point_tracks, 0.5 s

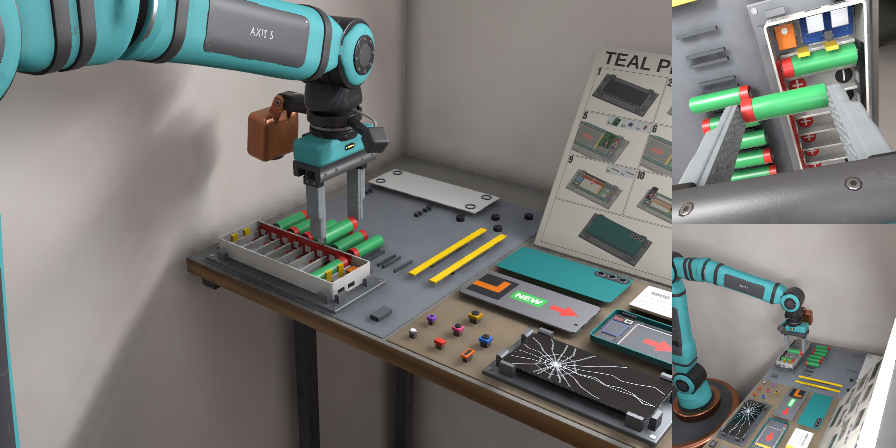R 1 -7 1105, 2 91 41, -66 33 -68, 64. Camera 1337, -2 -91 -41
0: (333.9, 131.5, 1.055)
1: (356.3, 208.0, 1.133)
2: (314.8, 228.4, 1.076)

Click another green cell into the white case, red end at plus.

0: (311.1, 151.0, 1.045)
1: (332.6, 228.2, 1.120)
2: (294.2, 247.1, 1.069)
